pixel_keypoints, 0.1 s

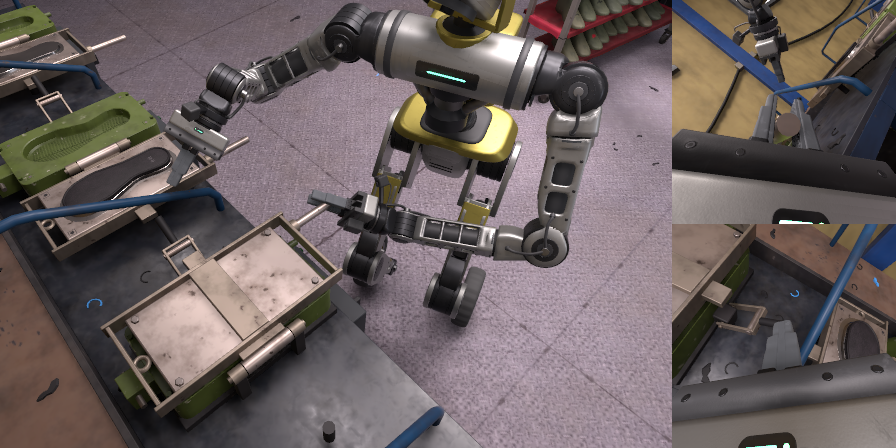R -313 -87 934, -50 86 8, -86 -48 -18, 0. L -44 -55 1018, -92 -30 -24, -33 28 90, 18. Camera 876, 0 -64 -77

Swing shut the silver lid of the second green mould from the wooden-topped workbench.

R369376515343456528335448527 L531485482477461475480455490
